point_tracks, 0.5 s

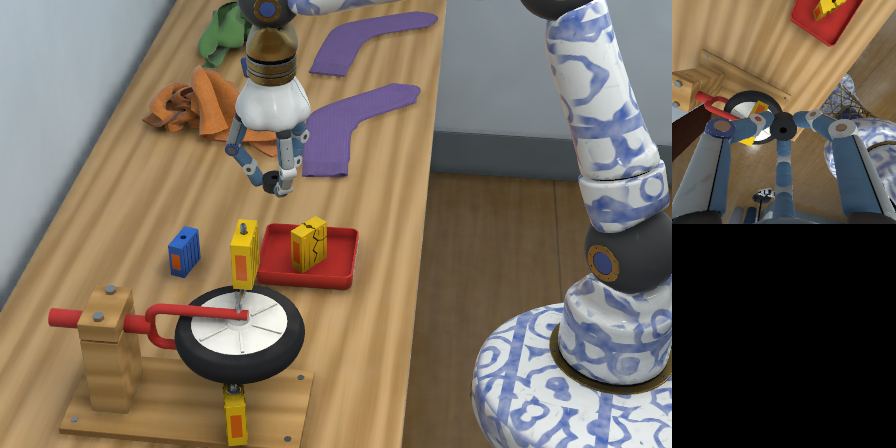R -78 -59 1431, -1 80 60, 99 9 -12, 26, tips 0 -21 146, 17 10 146, -18 10 146. Base. Camera 1091, 0 -81 -58
0: (271.6, 94.9, 1.360)
1: (256.6, 175.1, 1.434)
2: (291.8, 178.2, 1.429)
3: (0.000, -0.021, 0.146)
4: (0.017, 0.010, 0.146)
5: (-0.018, 0.010, 0.146)
base: (0.000, 0.000, 0.000)

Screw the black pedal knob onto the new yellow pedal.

0: (236.9, 105.2, 1.303)
1: (228.9, 189.7, 1.375)
2: (254.3, 190.6, 1.373)
3: (0.000, -0.012, 0.143)
4: (0.006, 0.003, 0.141)
5: (-0.007, 0.004, 0.141)
